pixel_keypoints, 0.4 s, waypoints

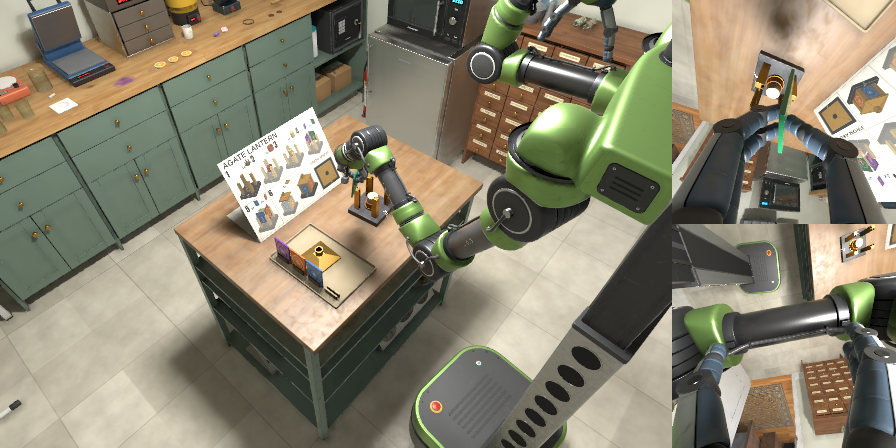R 525 -395 976, 3 67 74, -66 -55 52, 126, tips 0 -75 146, 12 74 147, -12 74 147. L 61 -150 1387, 19 36 91, -94 -21 28, 0, tips 0 8 144, 12 -7 146, -12 -7 146. Base. Camera 2025, -3 -67 -74

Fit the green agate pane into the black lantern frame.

L513374552521405544527408541t500474484i500524487m500522488 B500500500
